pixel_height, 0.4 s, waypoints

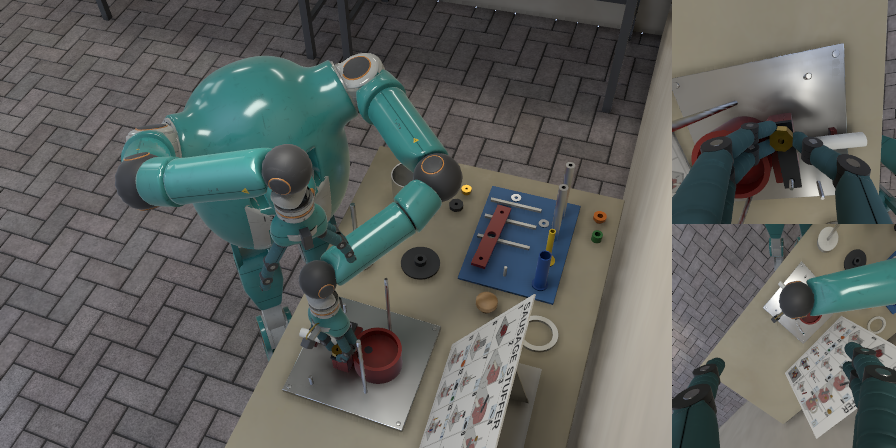R -146 1012 748, 0 100 0, 92 0 39, 126, tips 0 -75 146, 12 74 147, -12 74 147. L -133 1385 807, 5 100 -5, -81 7 58, 15, tips 0 16 145, 12 -16 147, -12 -16 147. Base. Camera 1463, -7 77 63, 100 10 0

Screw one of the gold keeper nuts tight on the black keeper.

R306266450 L336347079505610494485t500490496i500511496m500509497 B500500500
